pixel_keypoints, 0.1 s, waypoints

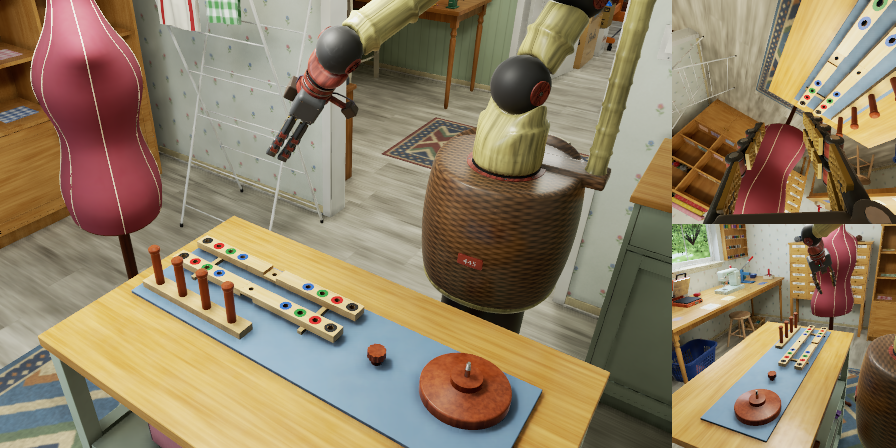R -112 -179 1255, -43 45 78, -18 80 -57, 56. Camera 875, 0 -84 -54

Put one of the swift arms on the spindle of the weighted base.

R458326491448373491430402483
